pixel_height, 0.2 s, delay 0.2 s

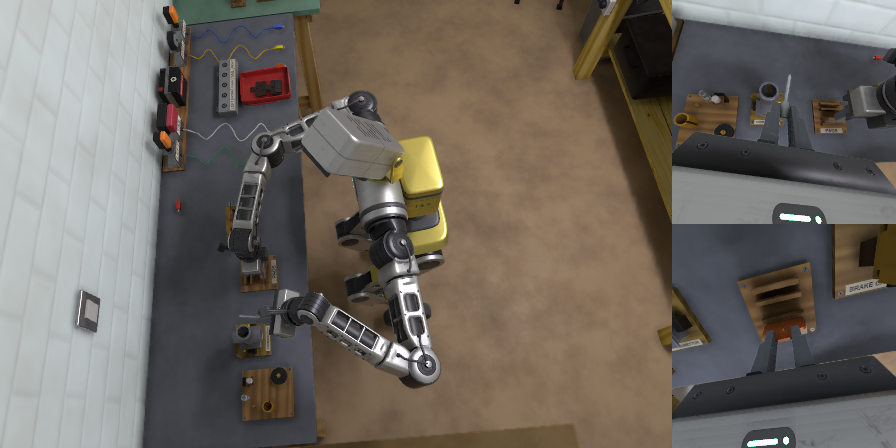R -352 1429 479, 0 100 0, -8 0 100, 21. L -304 1301 294, -73 68 7, 10 0 100, 13. Base. Camera 1505, -8 92 39, 100 9 0

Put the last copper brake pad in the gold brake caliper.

R253257142499444500479 L262316204500500500488 B500500500
